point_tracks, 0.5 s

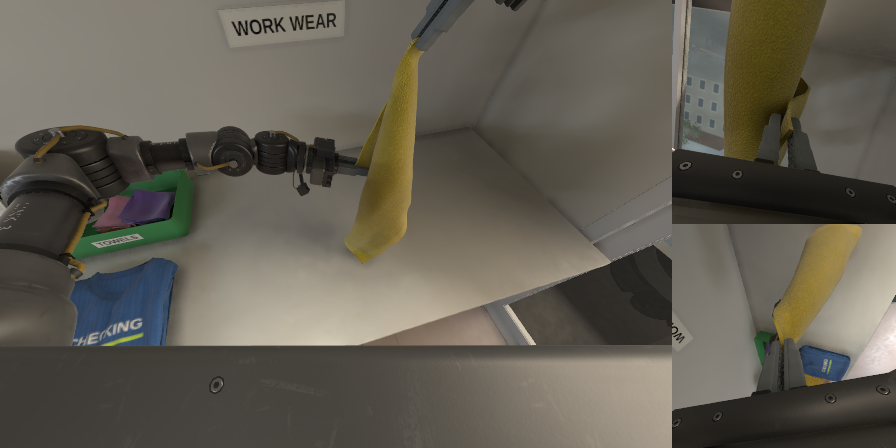R 116 -245 291, -43 28 86, 40 91 -9, 3. L 64 -130 524, 98 12 17, 0 -83 56, 10. Base. Head 0 56. Camera 668, 0 -56 -83
0: (535.5, -109.1, 0.188)
1: (420.4, 26.7, 0.292)
2: (428.3, 41.7, 0.289)
10: (311.3, 158.8, 0.504)
11: (362.0, 162.9, 0.533)
12: (362.9, 171.9, 0.516)
base: (0.000, 0.000, 0.000)
head: (-0.001, 0.977)

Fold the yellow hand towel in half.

0: (535.7, -109.5, 0.187)
1: (420.1, 25.7, 0.291)
2: (428.7, 42.2, 0.289)
10: (311.3, 159.1, 0.503)
11: (362.1, 163.9, 0.531)
12: (362.8, 171.4, 0.517)
